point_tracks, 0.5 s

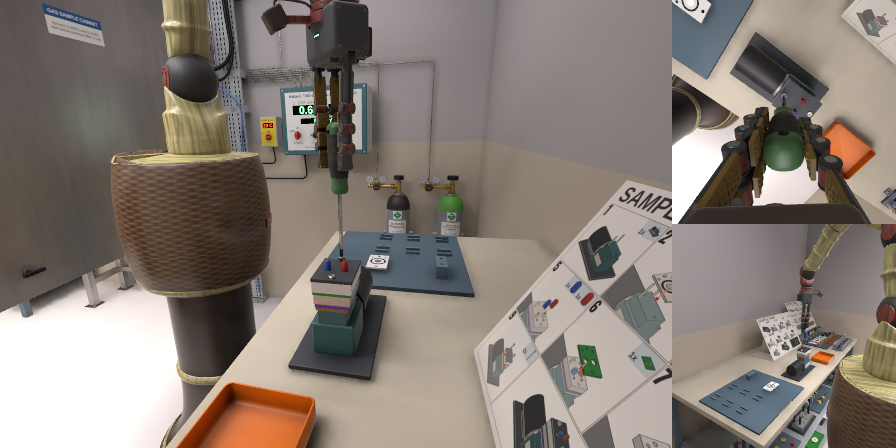R 3 -100 477, 3 96 29, 42 25 -87, 30. Camera 336, -3 -96 -28
0: (335.2, 61.7, 0.443)
1: (330.2, 152.4, 0.499)
2: (345.3, 154.8, 0.455)

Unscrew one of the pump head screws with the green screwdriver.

0: (336.2, 56.6, 0.440)
1: (331.4, 149.2, 0.479)
2: (344.4, 149.3, 0.471)
